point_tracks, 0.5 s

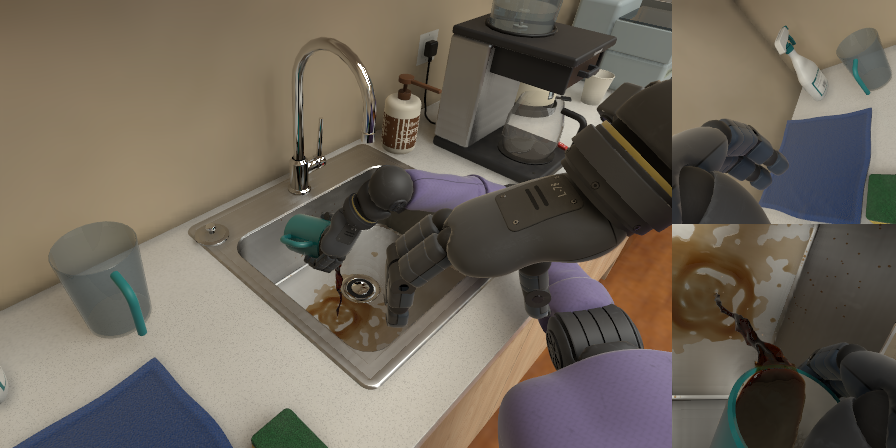R -29 25 890, -58 -9 81, -28 96 -10, 71, tips 16 0 105, 26 87 106, 7 87 106. L 94 56 337, -3 78 63, 100 2 2, 83, tips 17 11 104, 26 -92 107, 7 -92 107. Camera 789, 3 -78 -63
0: (358.9, 244.3, 0.792)
1: (326.4, 213.6, 0.894)
2: (313.0, 259.5, 0.885)
3: (0.016, 0.000, 0.105)
4: (0.026, 0.087, 0.106)
5: (0.007, 0.087, 0.106)
10: (511.1, 155.7, 0.262)
11: (537.5, 302.4, 0.338)
12: (395.4, 299.4, 0.336)
13: (0.017, 0.011, 0.104)
14: (0.026, -0.092, 0.107)
15: (0.007, -0.092, 0.107)

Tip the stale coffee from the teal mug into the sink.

0: (342.8, 252.2, 0.793)
1: (326.7, 210.2, 0.891)
2: (306.9, 244.5, 0.899)
3: (0.020, 0.042, 0.099)
4: (0.026, 0.054, 0.103)
5: (0.007, 0.068, 0.106)
10: (512.0, 156.0, 0.261)
11: (537.9, 302.6, 0.338)
12: (395.7, 299.5, 0.336)
